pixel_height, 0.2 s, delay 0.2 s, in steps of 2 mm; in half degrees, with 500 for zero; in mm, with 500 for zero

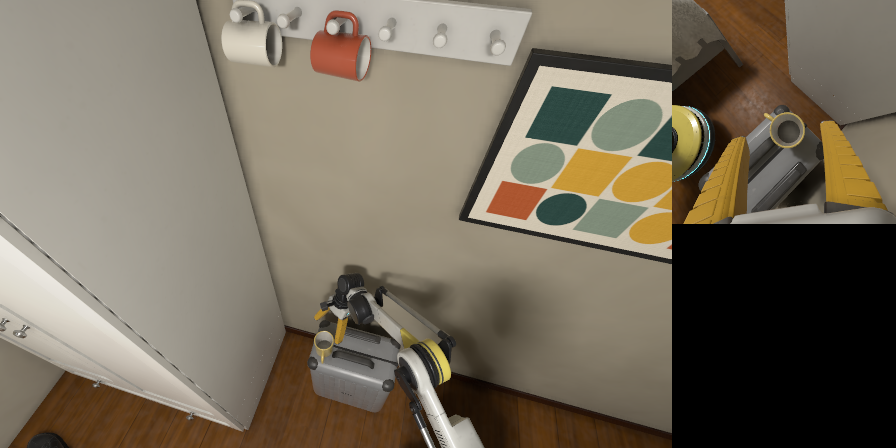R -24 1290 523, -32 91 -27, -65 0 76, 100. Camera 2002, 1 77 63, 100 -1 0

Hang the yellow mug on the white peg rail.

R326333336
